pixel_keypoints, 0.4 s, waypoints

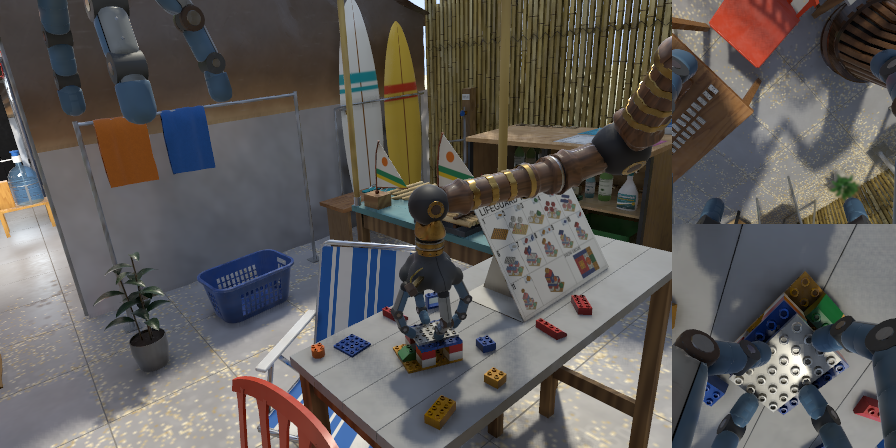R 214 227 1017, 9 94 32, -25 -29 92, 45, tips 0 -30 177, 48 -1 178, 0 35 177, -50 -1 177. L -199 -104 382, 10 94 33, 77 -28 57, 195, tips 0 110 179, 110 0 179, 0 -110 179, -110 0 179. Base. Camera 642, -10 -94 -33

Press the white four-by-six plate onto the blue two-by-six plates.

R593572497606664474584628518t500472502i510500501m500524502r493500501 L219103498 B500500500
